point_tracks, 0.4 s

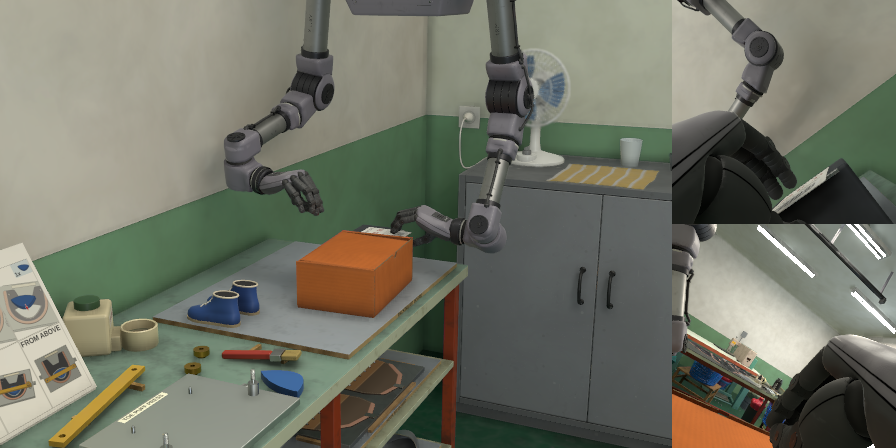R -45 -33 1990, 60 78 -20, 52 -56 -64, 0, tips 14 43 122, 21 53 126, 5 51 126, -12 61 121, -29 52 109. L 165 28 2159, -72 48 51, 53 85 -4, 27, tips 15 -26 124, 22 -68 125, 5 -68 126, -13 -68 122, -33 -69 109. Base. Camera 686, -1 -96 -26
0: (283.6, 167.9, 2.014)
1: (312.7, 211.0, 1.997)
2: (317.1, 205.9, 1.984)
3: (0.014, 0.043, 0.122)
4: (0.021, 0.053, 0.126)
5: (0.005, 0.051, 0.126)
6: (-0.012, 0.061, 0.121)
7: (-0.029, 0.052, 0.109)
10: (440.6, 210.5, 2.097)
11: (407.7, 242.4, 2.158)
12: (397.3, 226.1, 2.160)
13: (0.015, -0.026, 0.124)
14: (0.022, -0.068, 0.125)
15: (0.005, -0.068, 0.126)
16: (-0.013, -0.068, 0.122)
17: (-0.033, -0.069, 0.109)
base: (0.000, 0.000, 0.000)

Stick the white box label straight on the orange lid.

0: (283.6, 167.7, 2.014)
1: (312.7, 210.9, 1.997)
2: (317.1, 205.8, 1.984)
4: (0.021, 0.052, 0.126)
5: (0.005, 0.049, 0.125)
10: (440.7, 210.5, 2.097)
11: (406.1, 239.8, 2.158)
12: (399.0, 228.7, 2.159)
13: (0.015, -0.032, 0.124)
14: (0.022, -0.059, 0.125)
15: (0.005, -0.057, 0.126)
16: (-0.012, -0.058, 0.122)
17: (-0.031, -0.060, 0.109)
